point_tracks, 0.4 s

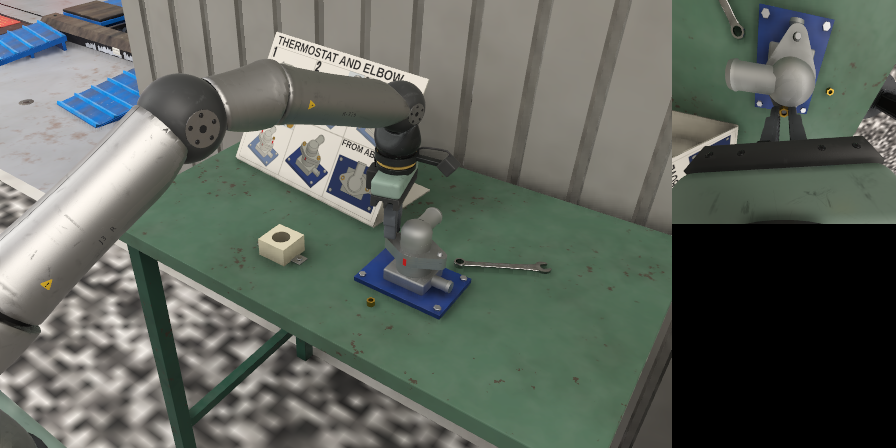R 96 7 1057, 0 82 57, -37 53 -76, 12. Base. Camera 704, 0 -82 -57
0: (395.0, 165.6, 0.989)
1: (394.0, 222.3, 1.069)
2: (388.4, 232.2, 1.045)
base: (0.000, 0.000, 0.000)

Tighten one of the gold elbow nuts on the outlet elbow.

0: (395.3, 165.9, 0.989)
1: (401.7, 224.2, 1.065)
2: (381.0, 230.7, 1.049)
